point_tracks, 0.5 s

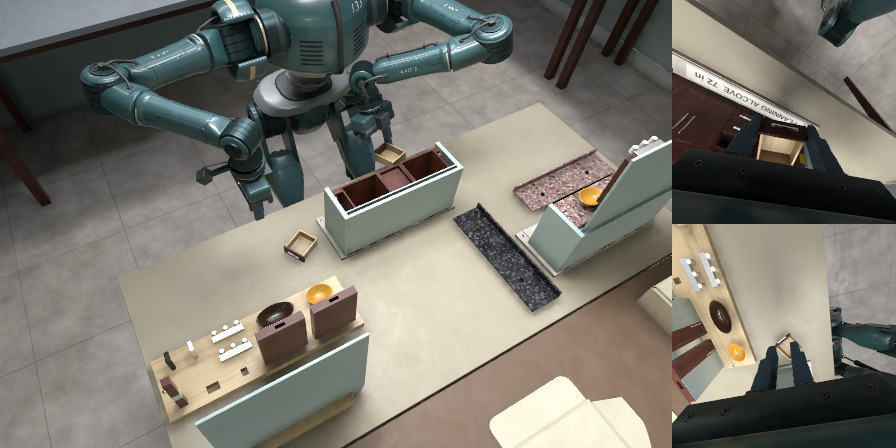R -171 -30 1049, 0 59 80, -48 -71 52, 18. L 117 -195 1290, 25 74 62, 67 -60 44, 60. Base. Camera 1039, 0 -59 -81
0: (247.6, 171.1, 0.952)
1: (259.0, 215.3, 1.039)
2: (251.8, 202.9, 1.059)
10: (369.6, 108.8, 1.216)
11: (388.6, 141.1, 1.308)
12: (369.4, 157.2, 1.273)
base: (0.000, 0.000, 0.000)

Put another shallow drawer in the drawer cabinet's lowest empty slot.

0: (247.6, 171.1, 0.952)
1: (259.1, 215.3, 1.039)
2: (251.9, 202.9, 1.059)
10: (362.7, 121.9, 1.220)
11: (382.0, 159.8, 1.294)
12: (357.9, 169.7, 1.273)
